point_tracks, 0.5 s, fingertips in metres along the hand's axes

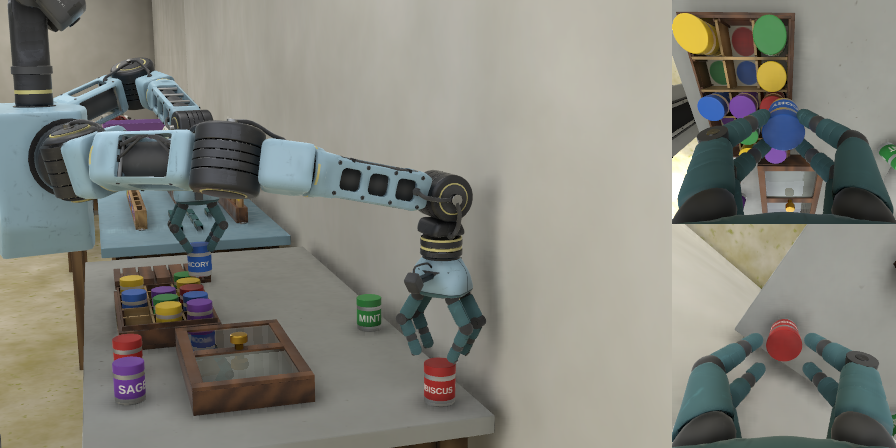R 151 177 1259, 1 98 19, -83 -10 55, 42, tips 19 -29 131, 19 29 131, -19 29 131, -19 -29 131. L -261 38 1660, 3 98 19, 96 -7 26, 26, tips 19 20 130, 19 -22 130, -19 -21 130, -19 20 130. Base. Camera 502, -1 -98 -19
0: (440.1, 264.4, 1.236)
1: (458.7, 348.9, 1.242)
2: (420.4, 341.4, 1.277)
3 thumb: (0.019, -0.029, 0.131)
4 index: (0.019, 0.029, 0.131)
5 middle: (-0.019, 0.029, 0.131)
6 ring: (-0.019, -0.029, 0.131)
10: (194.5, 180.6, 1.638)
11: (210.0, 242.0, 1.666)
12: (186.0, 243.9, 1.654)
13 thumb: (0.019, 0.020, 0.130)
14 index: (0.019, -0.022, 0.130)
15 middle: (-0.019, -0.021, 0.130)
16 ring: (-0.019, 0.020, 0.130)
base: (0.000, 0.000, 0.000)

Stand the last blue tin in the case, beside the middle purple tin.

0: (439.8, 264.2, 1.237)
1: (458.6, 348.7, 1.242)
2: (420.2, 341.2, 1.277)
3 thumb: (0.018, -0.029, 0.131)
4 index: (0.019, 0.030, 0.131)
5 middle: (-0.019, 0.030, 0.131)
10: (155.3, 187.8, 1.669)
11: (166.5, 248.4, 1.695)
12: (150.4, 249.5, 1.687)
13 thumb: (0.019, 0.011, 0.127)
14 index: (0.019, -0.004, 0.125)
15 middle: (-0.019, -0.005, 0.124)
16 ring: (-0.019, 0.002, 0.124)
